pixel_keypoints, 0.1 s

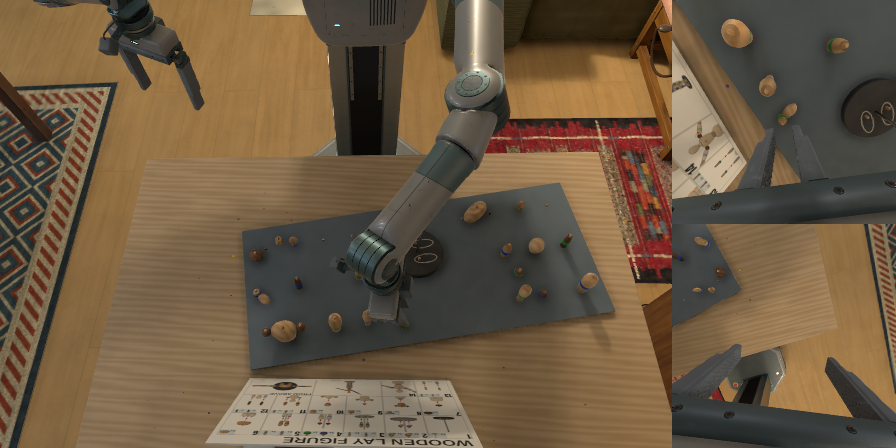R -347 -277 1056, 6 48 87, -89 -37 26, 128. L 136 182 1037, 29 49 82, 19 -87 46, 26. Base. Camera 1089, -6 -48 -88

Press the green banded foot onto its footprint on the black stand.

R313235500 L553606514565620513565652513 B500500500
